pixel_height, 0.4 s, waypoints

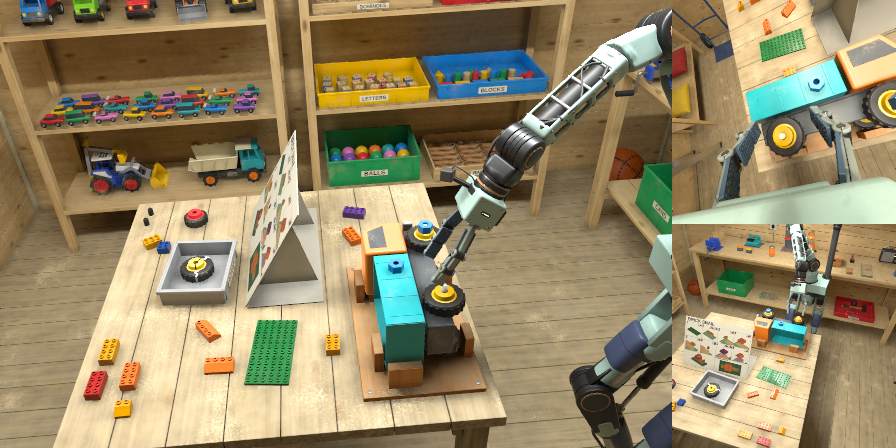R 165 779 962, -51 86 -10, -2 10 99, 86. Base. Camera 1015, -3 57 82, 100 5 0

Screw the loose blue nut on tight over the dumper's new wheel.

R419253237493544474484 B500500500
